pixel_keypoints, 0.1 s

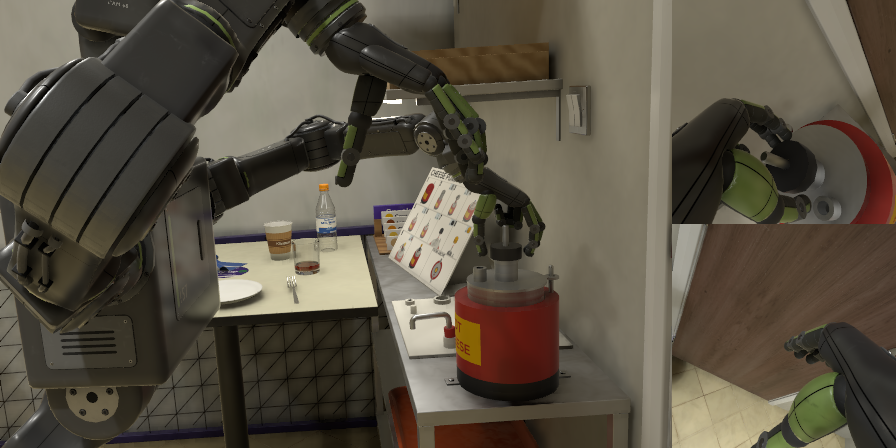R 67 -49 626, 6 98 19, 100 -5 -7, 96, tips 15 -12 123, 21 106 124, 4 106 125, -13 107 122, -28 104 102. L 281 39 1107, 5 98 18, -99 3 14, 59, tips 15 -10 124, 24 -84 125, 7 -84 125, -10 -40 63, -22 -39 57. Base. Camera 501, -6 -98 -19

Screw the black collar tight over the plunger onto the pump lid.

R564223500508425500632415500 L667426500647537485687529514t500500500i500500500m500500500r500500502l500500502 B500500500
